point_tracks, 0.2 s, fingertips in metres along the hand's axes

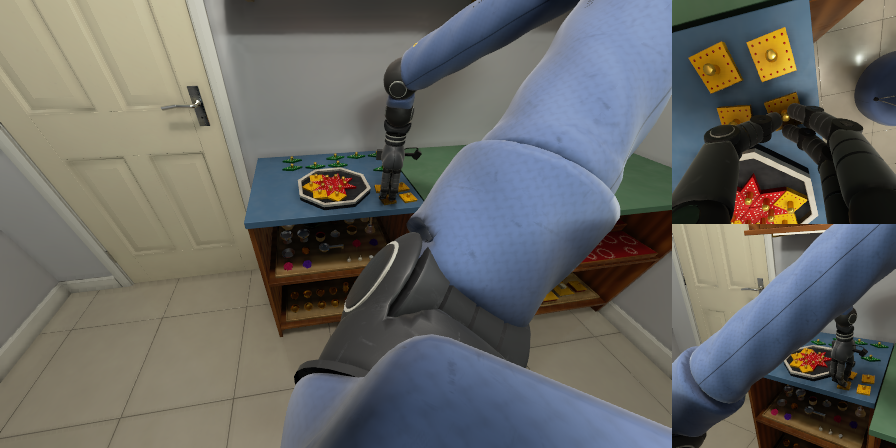R 176 -107 856, 0 77 64, -11 63 -77, 2, tips 0 -14 176, 15 13 178, -15 8 177. Base. Head -64 39. Camera 1271, 0 -77 -63
0: (390.9, 159.5, 0.780)
1: (385.7, 190.3, 0.865)
2: (386.0, 193.8, 0.848)
3 thumb: (0.000, -0.014, 0.176)
4 index: (0.015, 0.013, 0.178)
5 middle: (-0.015, 0.008, 0.177)
base: (0.000, 0.000, 0.000)
head: (-1.112, 0.680)

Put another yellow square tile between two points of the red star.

0: (391.1, 158.7, 0.779)
1: (385.9, 189.9, 0.863)
2: (386.1, 193.0, 0.847)
3 thumb: (0.000, -0.011, 0.175)
4 index: (0.015, 0.009, 0.177)
5 middle: (-0.015, 0.009, 0.177)
